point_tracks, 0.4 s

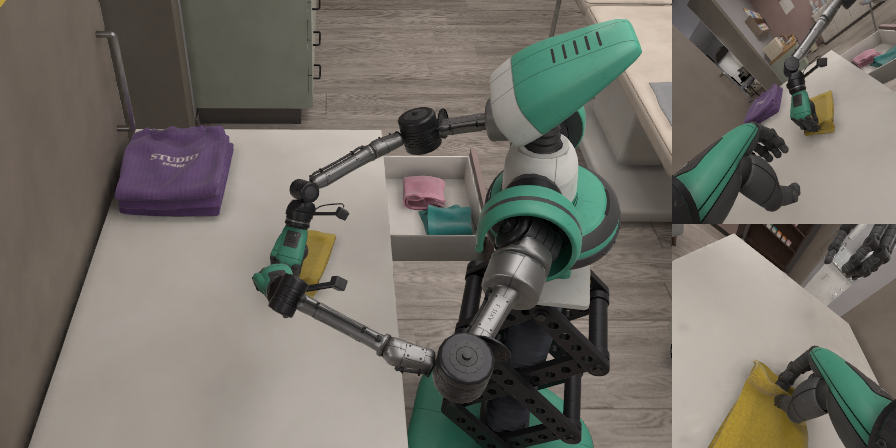R -98 136 1821, -3 75 66, -30 62 -72, 4, tips 12 35 124, 21 53 125, 9 54 126, -14 50 123, -27 49 110. L -112 158 1564, -7 59 80, 27 79 -56, 46, tips 15 -16 124, 21 -77 125, 4 -77 125, -13 -78 122, -27 -80 109. Base. Camera 2139, 1 -74 -67
0: (294.2, 243.1, 1.741)
1: (296.0, 276.0, 1.829)
2: (292.7, 282.6, 1.812)
3: (0.012, 0.035, 0.124)
4: (0.021, 0.053, 0.125)
5: (0.009, 0.054, 0.126)
6: (-0.014, 0.050, 0.123)
7: (-0.027, 0.049, 0.110)
10: (282.0, 267.6, 1.468)
11: (285.0, 312.5, 1.546)
12: (277.8, 285.6, 1.582)
13: (0.015, -0.016, 0.124)
14: (0.021, -0.077, 0.125)
15: (0.004, -0.077, 0.125)
16: (-0.013, -0.078, 0.122)
17: (-0.027, -0.080, 0.109)
base: (0.000, 0.000, 0.000)

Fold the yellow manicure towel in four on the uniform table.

0: (294.5, 239.4, 1.742)
1: (296.1, 273.6, 1.827)
2: (293.3, 279.2, 1.812)
3: (0.021, 0.076, 0.102)
4: (0.019, 0.032, 0.115)
5: (0.005, 0.040, 0.119)
6: (-0.012, 0.042, 0.119)
10: (281.7, 267.7, 1.468)
11: (284.8, 312.6, 1.546)
12: (277.6, 285.8, 1.583)
14: (0.021, -0.078, 0.125)
15: (0.004, -0.078, 0.125)
17: (-0.028, -0.080, 0.109)
